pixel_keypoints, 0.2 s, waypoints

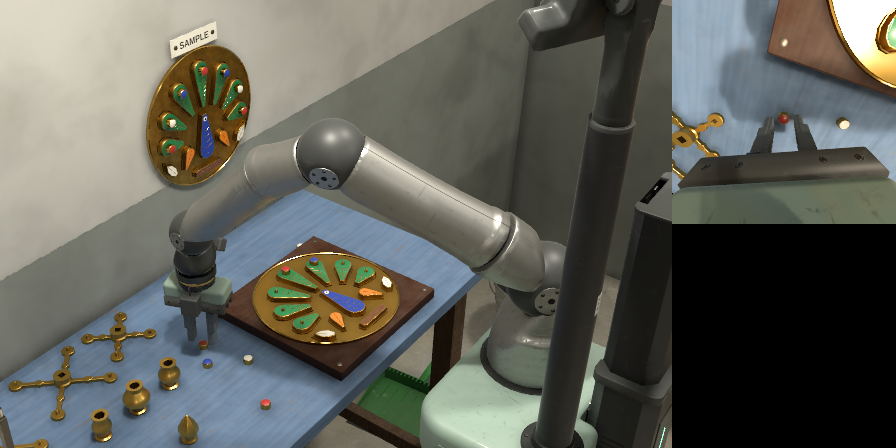R -241 199 1681, 0 83 55, 97 14 -21, 28. Camera 1124, 0 -83 -55

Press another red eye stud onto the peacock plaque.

R362592504
